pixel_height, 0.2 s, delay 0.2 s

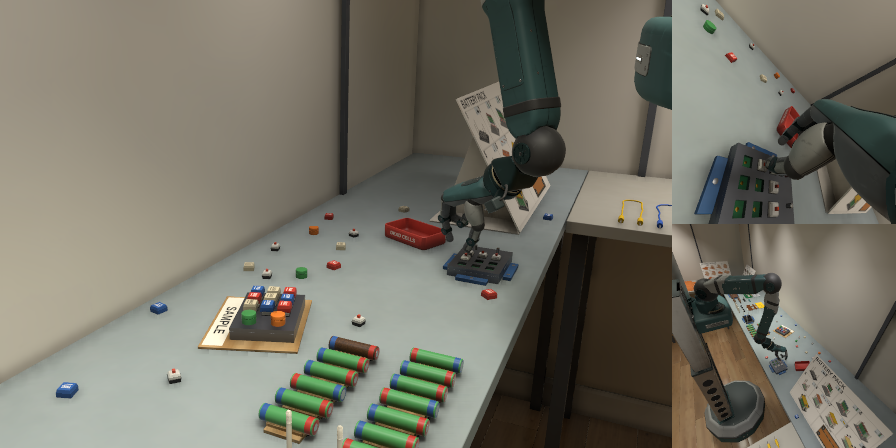R 219 375 1056, 2 97 24, -67 -17 73, 14, tips 16 26 125, 15 66 126, 7 43 74. Base. Camera 426, 0 31 95, 100 -1 0

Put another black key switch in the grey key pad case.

R456230064499500500503t499498500i500502500m500500500 B500500500
